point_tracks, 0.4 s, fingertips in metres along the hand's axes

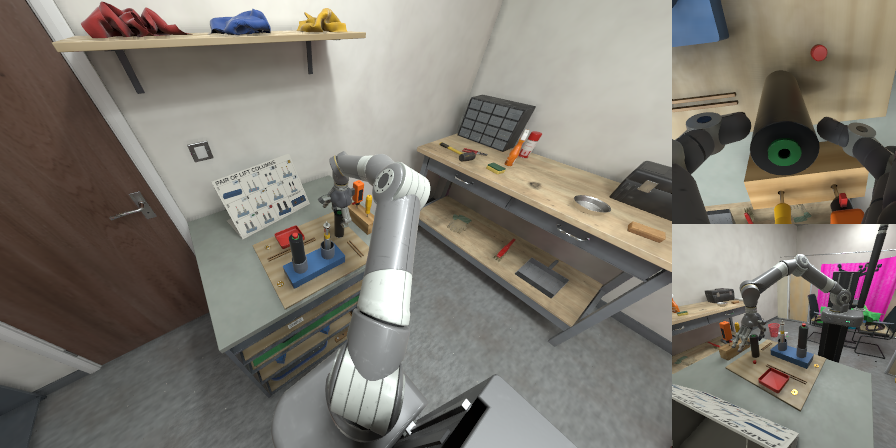R 17 -27 1048, -2 71 70, -41 -65 65, 58, tips 0 -42 164, 30 111 168, 0 40 167, -30 111 168. Camera 1658, 0 -74 -68
0: (339.5, 196.9, 0.964)
1: (342.1, 222.7, 1.023)
2: (335.2, 212.1, 1.074)
3 thumb: (0.000, -0.042, 0.164)
4 index: (0.030, 0.111, 0.168)
5 middle: (0.000, 0.040, 0.167)
6 ring: (-0.030, 0.111, 0.168)

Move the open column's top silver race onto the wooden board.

0: (339.5, 194.3, 0.955)
1: (342.1, 220.2, 1.015)
2: (335.3, 210.1, 1.063)
3 thumb: (0.000, -0.041, 0.163)
4 index: (0.030, 0.124, 0.157)
5 middle: (0.000, 0.039, 0.167)
6 ring: (-0.030, 0.124, 0.157)
